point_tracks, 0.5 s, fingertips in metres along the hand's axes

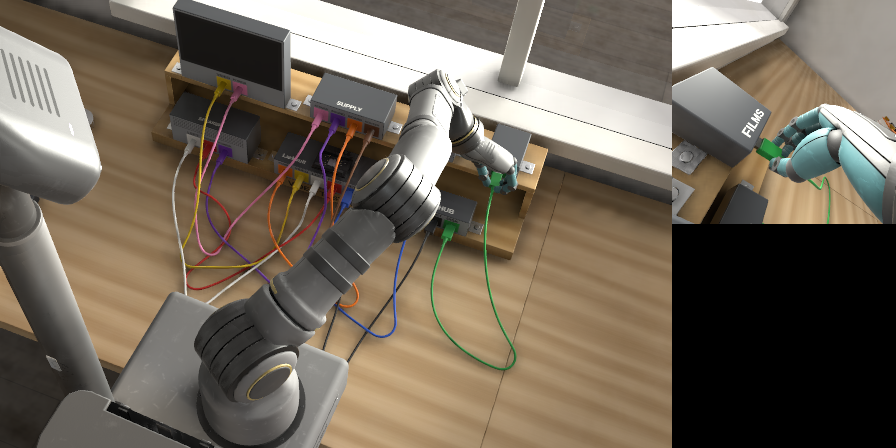R 259 -69 1554, 6 50 86, 88 37 -28, 9, tips 10 31 104, 20 53 105, 5 51 104. Base. Camera 2160, 4 -56 -83
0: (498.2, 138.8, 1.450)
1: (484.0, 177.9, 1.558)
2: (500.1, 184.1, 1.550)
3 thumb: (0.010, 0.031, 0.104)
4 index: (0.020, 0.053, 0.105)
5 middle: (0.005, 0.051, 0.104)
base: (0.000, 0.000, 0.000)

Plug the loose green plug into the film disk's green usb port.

0: (497.2, 144.1, 1.444)
1: (485.5, 183.6, 1.551)
2: (496.9, 188.0, 1.545)
3 thumb: (0.015, 0.050, 0.096)
4 index: (0.018, 0.041, 0.101)
5 middle: (0.005, 0.042, 0.100)
